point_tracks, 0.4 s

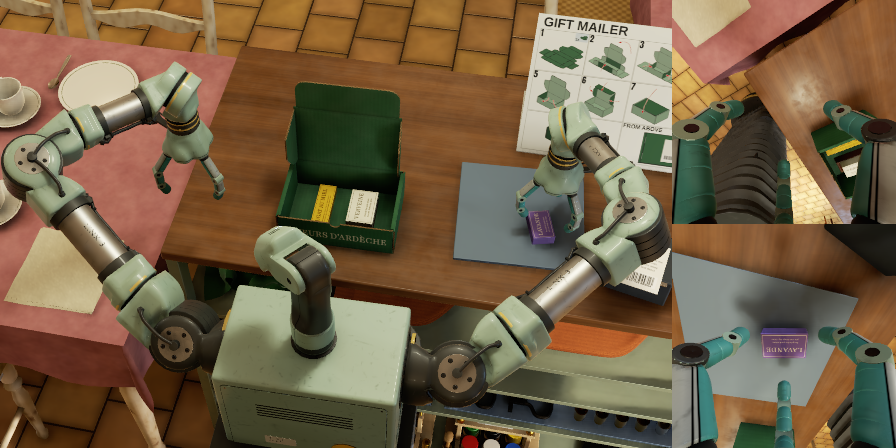R 427 -29 1884, 2 62 79, -44 71 -55, 87, tips 0 -52 147, 45 26 147, -44 26 146. L -270 -88 1827, 3 61 79, 17 -78 60, 99, tips 0 58 147, 50 -29 147, -50 -29 147. Base. Camera 1555, -3 -61 -79
0: (559.6, 168.6, 1.790)
1: (557.9, 189.7, 1.914)
2: (540.9, 227.6, 1.855)
3: (0.000, -0.052, 0.147)
4: (0.045, 0.026, 0.147)
5: (-0.044, 0.026, 0.146)
10: (185.2, 134.7, 1.733)
11: (202.9, 154.7, 1.863)
12: (186.6, 201.2, 1.791)
13: (0.000, 0.058, 0.147)
14: (0.050, -0.029, 0.147)
15: (-0.050, -0.029, 0.147)
base: (0.000, 0.000, 0.000)

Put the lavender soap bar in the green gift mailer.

0: (556.4, 176.1, 1.808)
1: (553.7, 199.4, 1.927)
2: (539.3, 231.4, 1.878)
3: (0.000, -0.043, 0.146)
4: (0.035, 0.020, 0.146)
5: (-0.034, 0.020, 0.145)
10: (185.3, 134.7, 1.733)
11: (203.0, 154.7, 1.863)
12: (186.7, 201.2, 1.791)
15: (-0.050, -0.028, 0.147)
